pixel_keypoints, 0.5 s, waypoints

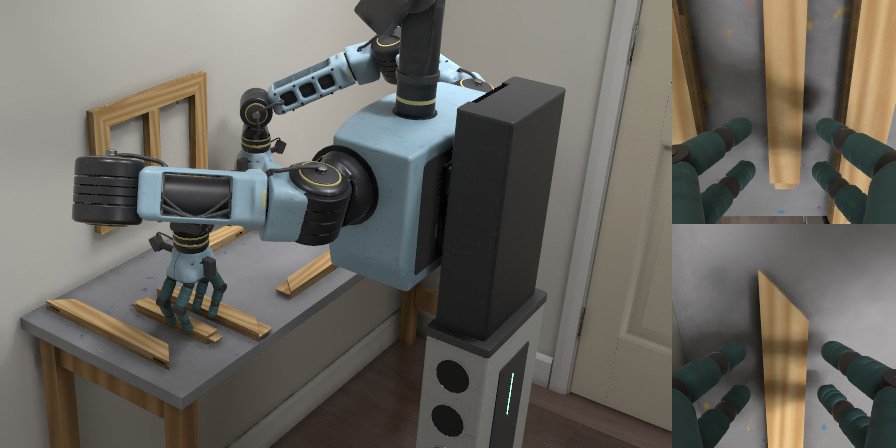R -169 -36 2108, -4 89 45, 81 29 -50, 53, tips 19 -34 131, 19 34 131, -19 34 131, -19 -34 131. L -247 155 1723, -5 89 45, 58 -34 74, 44, tips 19 30 131, 19 -30 131, -19 -30 131, -19 30 130. Base. Camera 967, 5 -89 -45

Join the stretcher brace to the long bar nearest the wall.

R420410505405479505434495504t500500500i500500500m500500500r500499500 L357559506368638505346659507t500500500m500500500
